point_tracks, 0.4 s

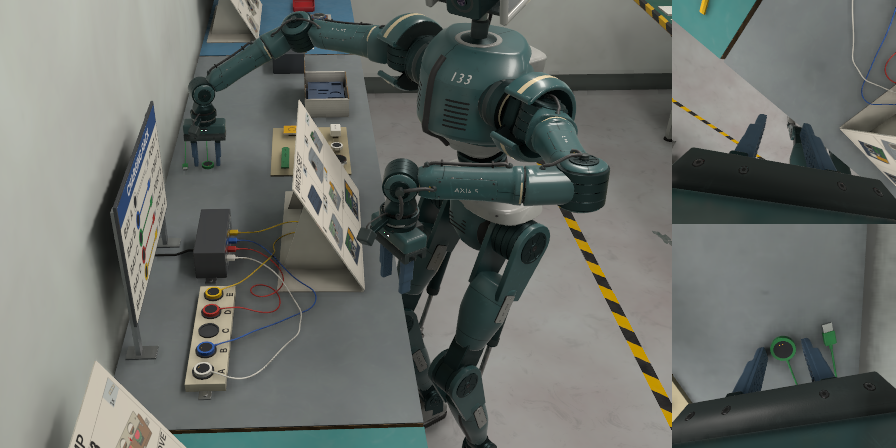R -355 -174 2208, -1 84 55, -100 3 -7, 48. L 110 100 1480, -1 84 55, -52 -47 71, 48. Base. Camera 1951, 0 -83 -56
0: (203.1, 120.6, 2.143)
1: (218.8, 159.8, 2.210)
2: (193.9, 160.3, 2.206)
10: (397.6, 222.9, 1.414)
11: (383.9, 267.7, 1.504)
12: (404.9, 286.9, 1.455)
base: (0.000, 0.000, 0.000)

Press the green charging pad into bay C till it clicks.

0: (203.5, 123.0, 2.147)
1: (219.1, 162.1, 2.215)
2: (194.2, 162.6, 2.210)
10: (397.5, 223.0, 1.413)
11: (383.9, 267.7, 1.504)
12: (404.9, 287.0, 1.455)
